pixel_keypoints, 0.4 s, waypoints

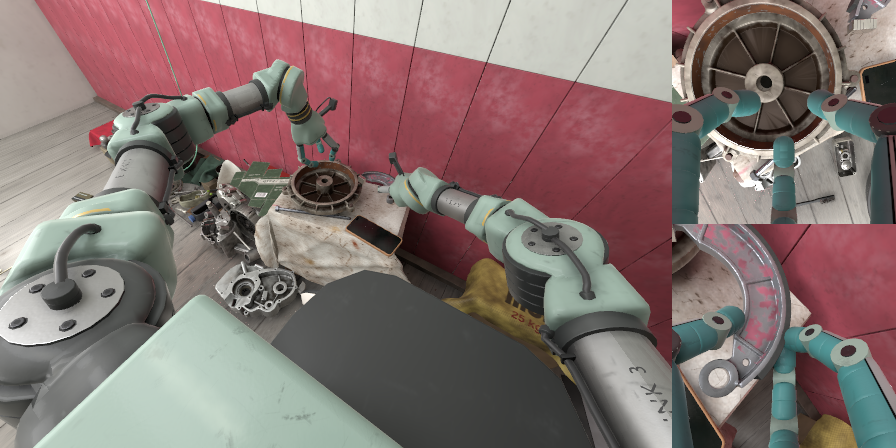R 188 -99 803, 5 -13 99, 100 2 -5, 19, tips 0 -40 146, 5 3 146, -5 3 146. L -39 -194 797, 30 44 85, 90 18 -41, 40, tips 0 28 146, 24 -14 146, -24 -14 146. Camera 1049, 0 -64 -77

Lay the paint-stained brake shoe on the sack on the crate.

R574474527560464523577466519t500524493i473485478m525486479 L467350499492398501475395497t500501500i500500500m501500500
